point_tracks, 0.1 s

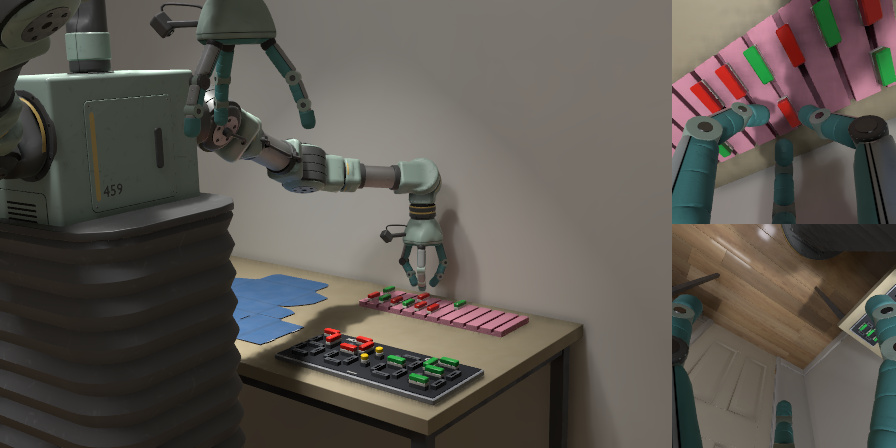R -115 -127 1021, 3 98 21, 58 -19 79, 142, tips 0 -82 147, 71 41 147, -71 41 147. L 199 132 1918, 3 98 19, -76 -10 64, 30, tips 0 23 147, 20 -11 147, -20 -12 146. Base. Camera 590, -3 -98 -21
0: (234.4, 16.7, 0.997)
1: (192.0, 124.6, 0.957)
2: (281.9, 113.0, 1.086)
3: (0.000, -0.082, 0.147)
4: (0.071, 0.041, 0.147)
5: (-0.071, 0.041, 0.147)
10: (421.8, 229.2, 1.895)
11: (413.2, 279.2, 1.934)
12: (431.5, 282.5, 1.902)
13: (0.000, 0.023, 0.147)
14: (0.020, -0.011, 0.147)
15: (-0.020, -0.012, 0.146)
base: (0.000, 0.000, 0.000)

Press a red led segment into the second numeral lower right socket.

0: (233.9, 16.4, 0.996)
1: (191.5, 124.5, 0.957)
2: (281.5, 112.8, 1.086)
10: (422.9, 229.6, 1.899)
11: (414.1, 279.3, 1.940)
12: (432.4, 282.7, 1.907)
14: (0.020, -0.012, 0.147)
15: (-0.021, -0.011, 0.146)
